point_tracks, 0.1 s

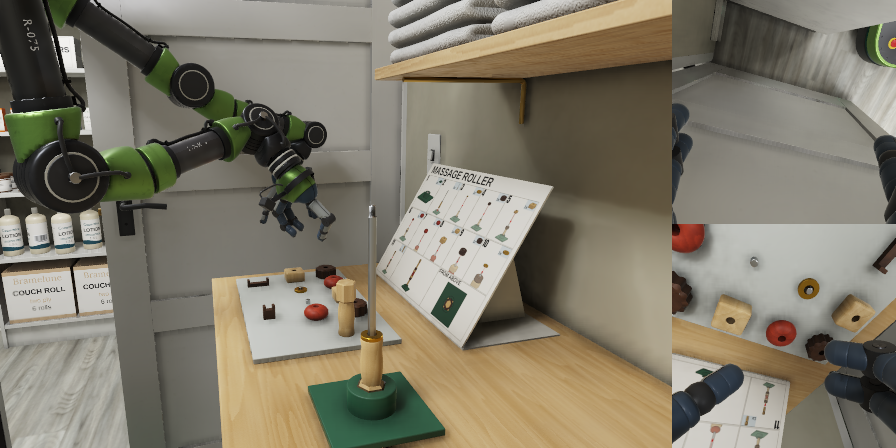R -54 23 975, 20 84 50, -76 -19 62, 52, tips 0 -35 132, 12 34 134, -12 34 133. L -132 -23 1353, 1 98 22, -89 11 -45, 126, tips 0 75 145, 12 -74 147, -12 -74 147. Base. Camera 378, -1 -98 -22
0: (294.1, 182.2, 0.915)
1: (321.5, 238.2, 0.953)
2: (295.7, 230.9, 0.997)
3: (0.000, -0.035, 0.132)
4: (0.012, 0.034, 0.134)
5: (-0.012, 0.034, 0.133)
10: (286.7, 172.1, 1.327)
11: (263.3, 217.4, 1.320)
12: (311.6, 212.1, 1.386)
13: (0.000, 0.075, 0.145)
14: (0.012, -0.074, 0.147)
15: (-0.012, -0.074, 0.147)
base: (0.000, 0.000, 0.000)

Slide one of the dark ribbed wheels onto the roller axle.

0: (301.7, 187.5, 0.985)
1: (326.6, 239.2, 1.026)
2: (301.8, 231.9, 1.070)
4: (0.012, 0.035, 0.134)
10: (286.6, 172.2, 1.327)
11: (263.3, 217.4, 1.320)
12: (311.6, 212.1, 1.386)
base: (0.000, 0.000, 0.001)
